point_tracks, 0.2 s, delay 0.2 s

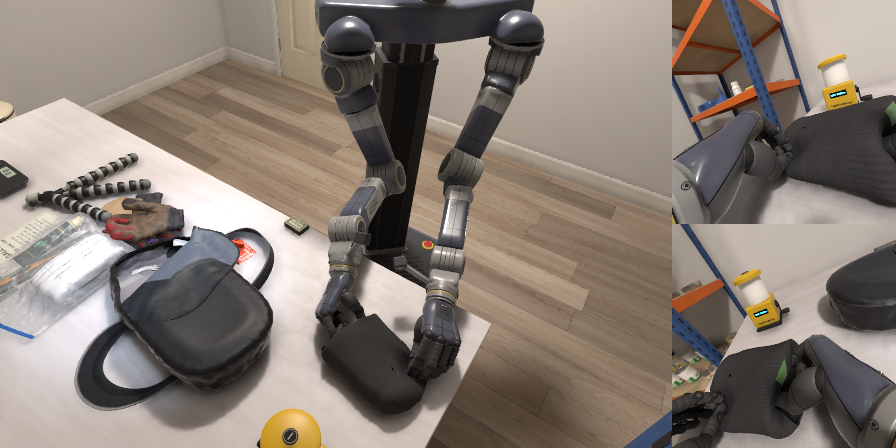R 36 234 861, 48 87 -13, -82 39 -42, 21, tips 15 21 124, 15 68 126, 6 45 62, -10 43 56, -22 41 51. L 148 275 828, -40 92 5, -5 -8 100, 0, tips 16 -41 123, 21 -55 125, 4 -56 125, -13 -52 122, -28 -52 109. Camera 1547, 1 -72 -69
0: (324.3, 287.3, 0.876)
1: (361.5, 335.8, 0.870)
2: (344.8, 346.4, 0.852)
3: (0.015, 0.021, 0.124)
4: (0.015, 0.068, 0.126)
5: (0.006, 0.045, 0.062)
6: (-0.010, 0.043, 0.056)
7: (-0.022, 0.041, 0.051)
10: (438.6, 310.5, 0.822)
11: (411.4, 365.3, 0.838)
12: (413.8, 369.6, 0.818)
13: (0.016, -0.041, 0.123)
14: (0.021, -0.055, 0.125)
15: (0.004, -0.056, 0.125)
16: (-0.013, -0.052, 0.122)
17: (-0.028, -0.052, 0.109)

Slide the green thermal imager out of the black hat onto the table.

0: (318.6, 277.8, 0.887)
1: (351.7, 327.7, 0.880)
2: (341.2, 334.1, 0.869)
3: (0.016, 0.037, 0.121)
4: (0.017, 0.053, 0.122)
5: (0.006, 0.046, 0.062)
10: (438.1, 311.7, 0.824)
11: (410.8, 365.9, 0.843)
12: (413.5, 371.0, 0.820)
13: (0.015, -0.037, 0.124)
14: (0.020, -0.054, 0.125)
16: (-0.013, -0.051, 0.122)
